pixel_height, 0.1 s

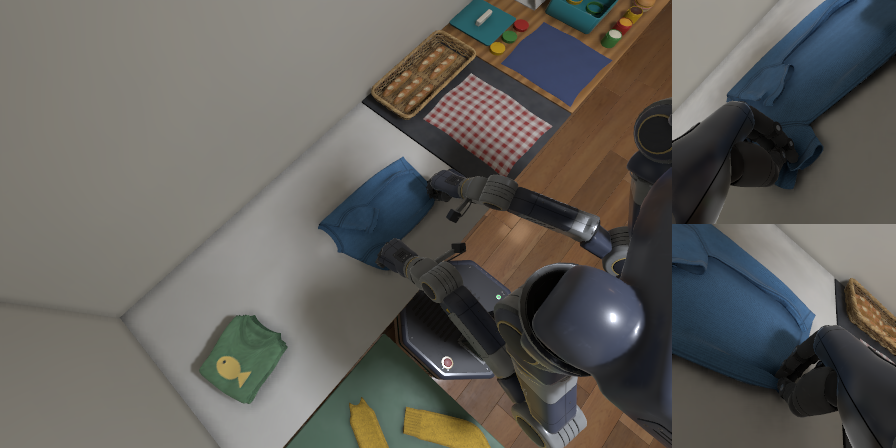R 259 915 423, -3 100 3, -63 -4 78, 0, tips 12 49 119, 17 58 125, 4 57 125, -12 52 122, -28 54 109. L 131 916 237, -2 100 3, 63 3 -78, 0, tips 15 -61 114, 23 -48 122, 4 -51 122, -13 -52 122, -28 -54 109. Base. Camera 930, -4 94 35, 100 4 0

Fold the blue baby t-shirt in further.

R434197014500500500500t507523486i503479491m501490495r500500500l500500500 L394258013500500500501t502503502i498503499m500502501r500503500l500502500 B500500500
